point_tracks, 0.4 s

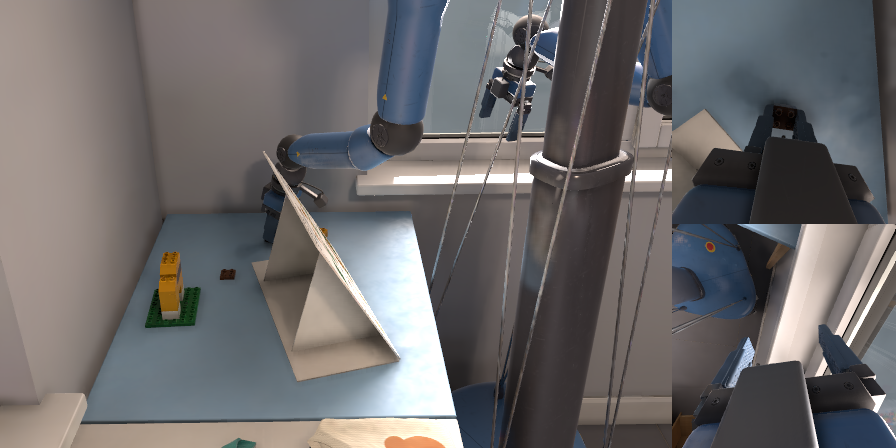R 375 -231 1665, -16 78 61, -45 -61 65, 94. L -146 19 1695, -25 79 56, 45 -42 79, 31. Base. Camera 1570, -1 -88 -47
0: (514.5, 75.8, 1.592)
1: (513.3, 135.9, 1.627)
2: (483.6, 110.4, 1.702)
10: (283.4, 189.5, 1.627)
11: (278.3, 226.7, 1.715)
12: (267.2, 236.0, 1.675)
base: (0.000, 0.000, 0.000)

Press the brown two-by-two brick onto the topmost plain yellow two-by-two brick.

0: (514.5, 75.8, 1.592)
1: (513.3, 135.9, 1.627)
2: (483.6, 110.3, 1.702)
10: (266.7, 170.1, 1.606)
11: (261.4, 213.3, 1.680)
12: (254.8, 220.3, 1.644)
